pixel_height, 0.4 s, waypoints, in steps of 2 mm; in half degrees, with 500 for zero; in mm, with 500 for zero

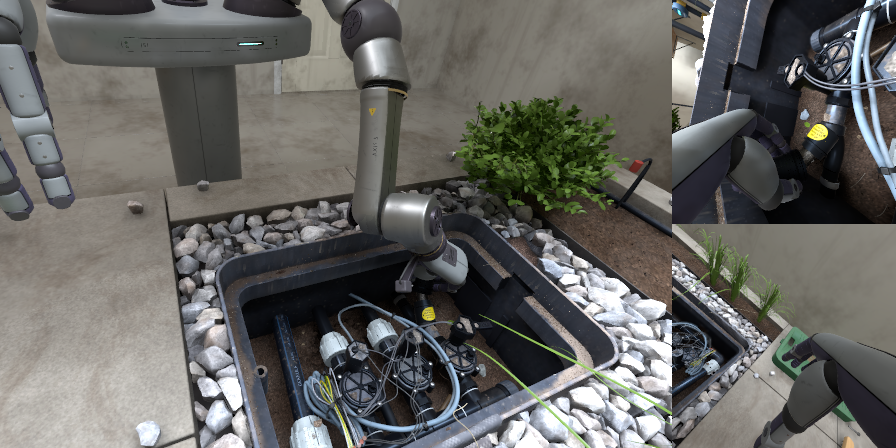R -208 151 245, 0 100 0, 50 0 -86, 106, tips 16 -12 136, 28 115 137, 6 116 138, -18 116 134. L 246 532 498, -8 87 48, -99 -14 8, 37, tips 18 -22 137, 25 -76 138, 6 -75 138, -11 -28 70. Camera 967, 7 63 77, 99 -11 0

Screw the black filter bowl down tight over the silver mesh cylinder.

R036146408 L424281216496494500486t502458485i498523493m500518492r500500500
